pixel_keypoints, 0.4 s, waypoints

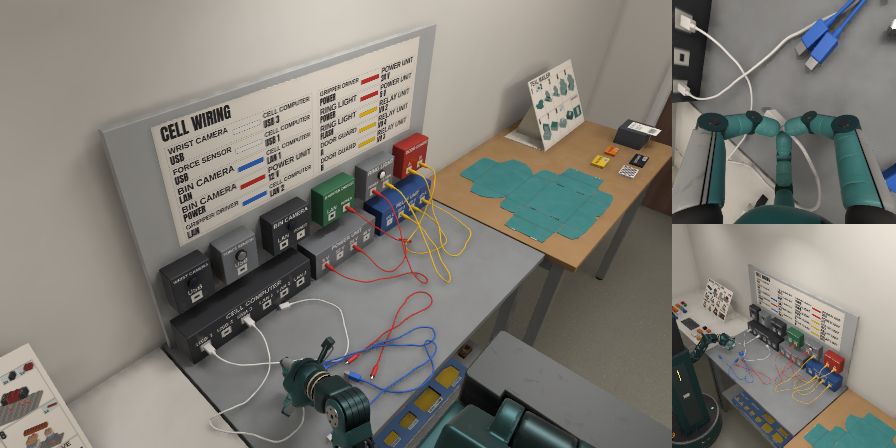R -95 369 1053, -34 42 84, 52 83 -20, 7, tips 0 -14 134, 9 5 138, -9 5 137. Base. Camera 976, 1 -79 -61

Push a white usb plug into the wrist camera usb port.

R471733498453737499458749500t500505498i487493490m513492490 B500500500
